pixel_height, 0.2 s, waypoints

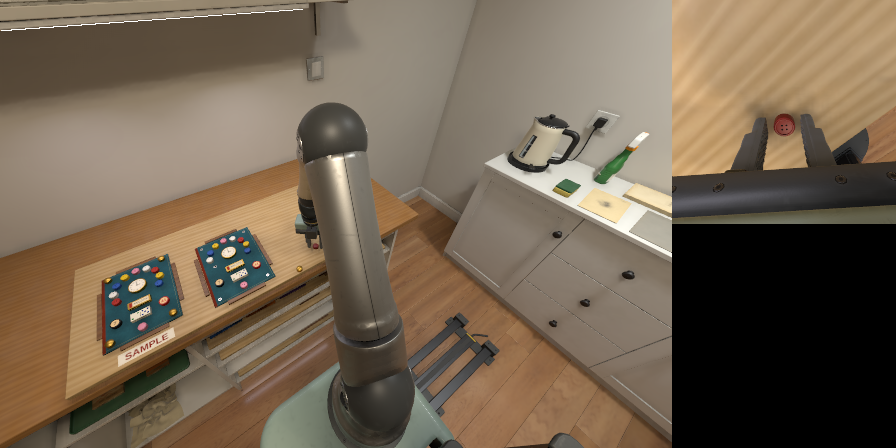R -72 668 551, 0 100 -1, 100 0 -9, 32. Base. Camera 699, 0 72 70, 100 0 0

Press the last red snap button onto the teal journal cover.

R314243031500499501468 B500500500
